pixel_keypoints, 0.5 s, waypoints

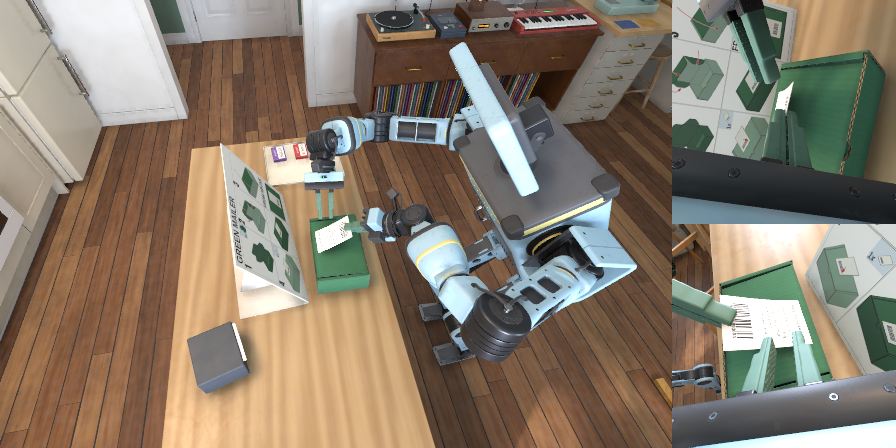R -30 -27 1034, 5 100 5, -100 5 -5, 20. L 38 10 1005, -80 7 60, 56 43 70, 0. Base. Camera 933, 1 -61 -79

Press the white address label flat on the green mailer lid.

R490452494497513494484514494 L553512533518518534514512528 B500500500
